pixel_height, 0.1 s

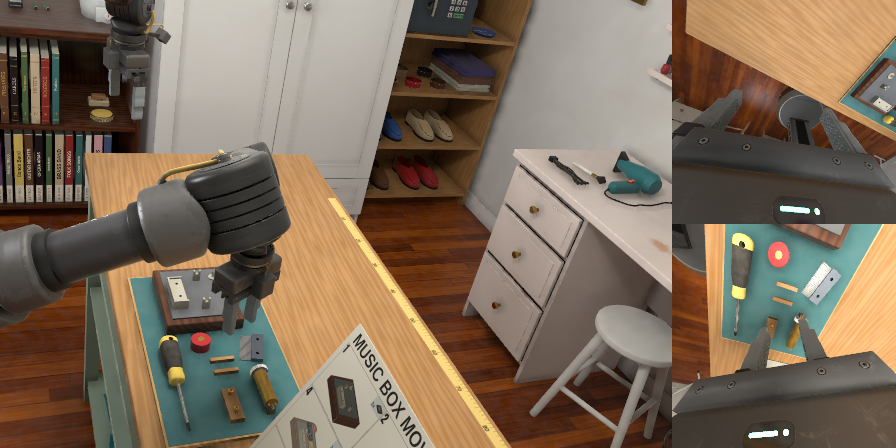R -9 774 941, -1 100 0, 61 0 79, 40. L -321 632 1412, 0 100 0, 59 0 -81, 110. Base. Camera 910, 10 51 86, 98 -20 0

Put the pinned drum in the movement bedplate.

R260343109500542499500 L124100278 B500500500
